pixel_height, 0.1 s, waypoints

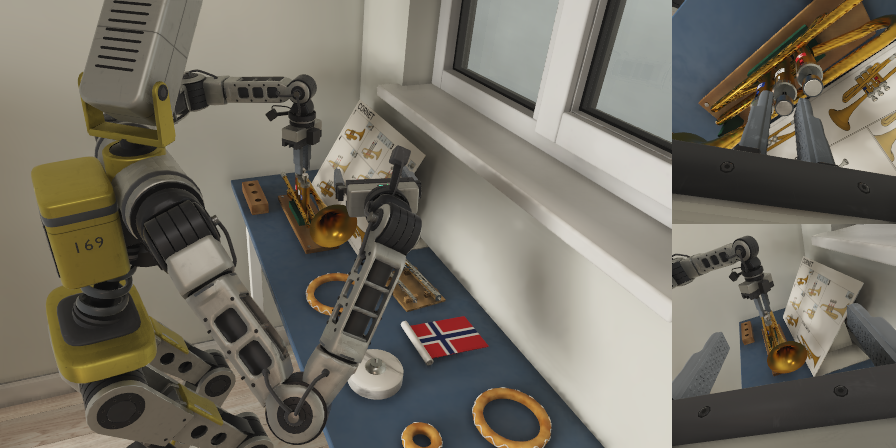R 74 415 859, -10 7 99, 99 -2 10, 110. L -74 602 1284, 0 100 0, 54 0 84, 22. Base. Camera 763, 1 52 86, 100 -2 0

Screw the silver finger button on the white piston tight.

R371173349500500500500 L301166160500501500478 B500500500
